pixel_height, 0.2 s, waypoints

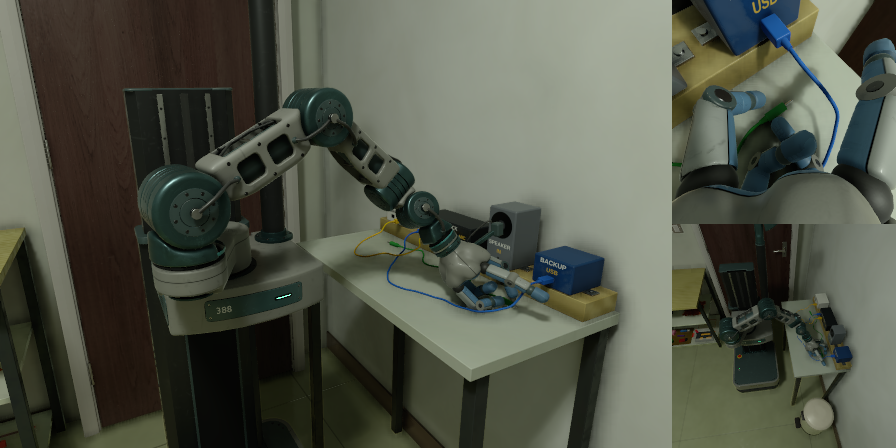R 328 421 827, 65 75 -15, -66 45 -60, 17, tips 0 -45 157, 118 0 143, 0 -9 142, 24 0 98. Base. Camera 421, 0 28 96, 100 1 0

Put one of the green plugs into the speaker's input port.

R499306000500500500489t500514500i500500500m500501499r500500500 B500500500
